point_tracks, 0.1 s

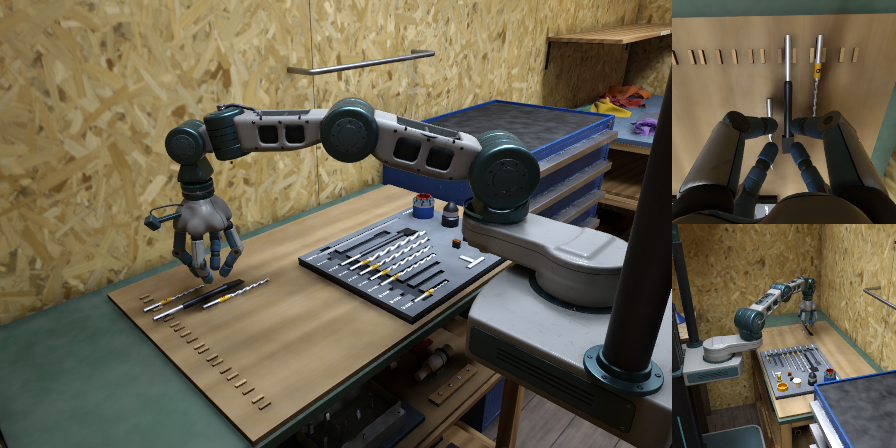R -250 91 993, 4 91 41, 4 -41 91, 30, tips 0 -25 158, 25 0 157, 0 24 157, -25 0 157. Base. Camera 567, -3 -91 -42
0: (201.1, 213.2, 0.944)
1: (206.7, 274.5, 0.970)
2: (213.5, 262.1, 1.016)
3: (0.000, -0.025, 0.158)
4: (0.025, 0.000, 0.157)
5: (0.000, 0.024, 0.157)
6: (-0.025, 0.000, 0.157)
base: (0.000, 0.000, 0.000)

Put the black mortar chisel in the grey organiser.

0: (195.4, 219.8, 0.945)
1: (201.0, 280.6, 0.973)
2: (207.9, 267.7, 1.018)
5: (0.000, 0.025, 0.157)
